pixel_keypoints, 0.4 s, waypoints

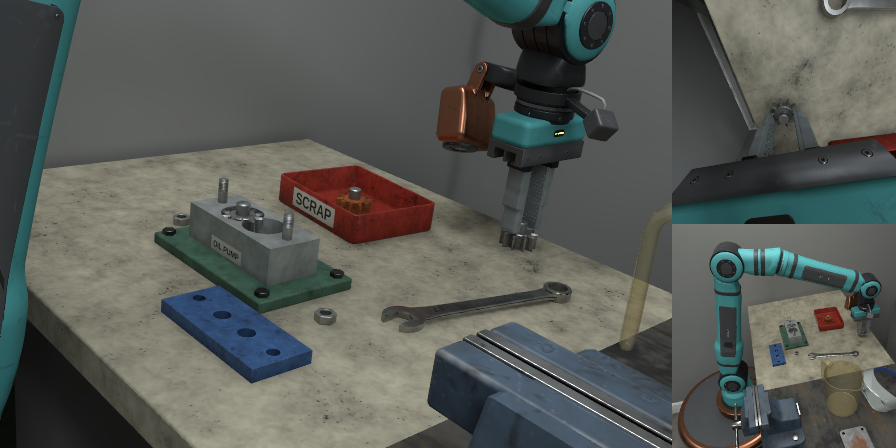R 210 -6 952, -11 93 35, -75 15 -64, 27. Camera 339, 11 -93 -35

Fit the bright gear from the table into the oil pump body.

R706325497690479488679483506
